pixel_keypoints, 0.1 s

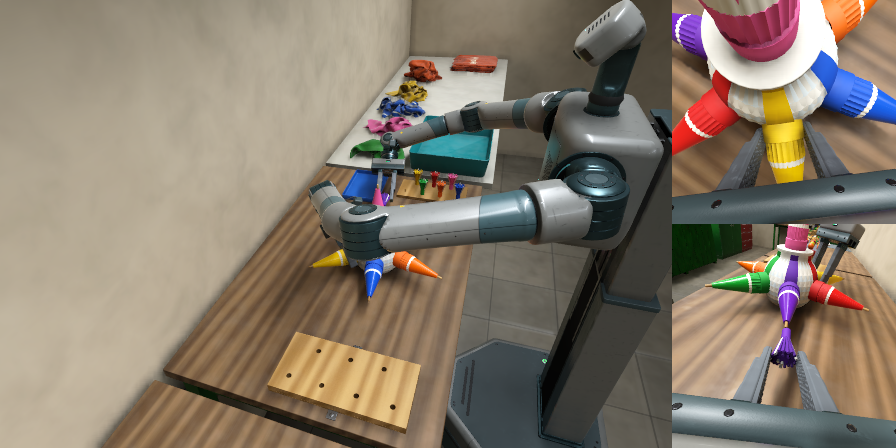R 187 -100 1580, -14 90 -42, -98 -6 18, 37. L 42 104 1318, 29 71 64, 34 54 -77, 55. Base. Camera 930, -5 -81 -59

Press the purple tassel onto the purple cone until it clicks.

R550422495554462496542461494 L501508500516557502509538497 B500500500
